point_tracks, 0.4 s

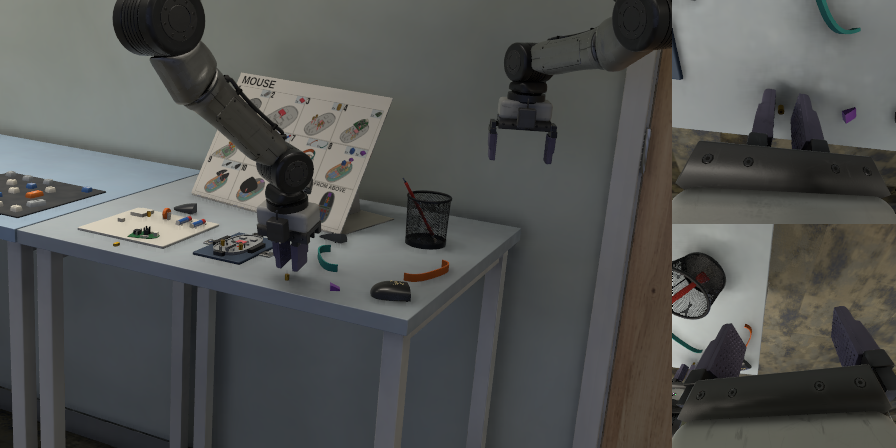R 348 -132 1825, -6 96 27, 100 8 -6, 94. L -76 60 1646, 4 88 47, 90 17 -41, 20. Base. Camera 542, 6 -96 -27
0: (526.0, 90.0, 1.793)
1: (488.6, 151.1, 1.828)
2: (549.2, 155.5, 1.822)
10: (286.0, 194.8, 1.590)
11: (300.9, 260.2, 1.638)
12: (280.1, 255.7, 1.654)
base: (0.000, 0.000, 0.000)

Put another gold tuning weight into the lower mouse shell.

0: (525.9, 90.1, 1.792)
1: (488.5, 151.2, 1.828)
2: (549.1, 155.6, 1.822)
10: (285.5, 201.5, 1.593)
11: (300.5, 266.5, 1.641)
12: (279.7, 262.0, 1.657)
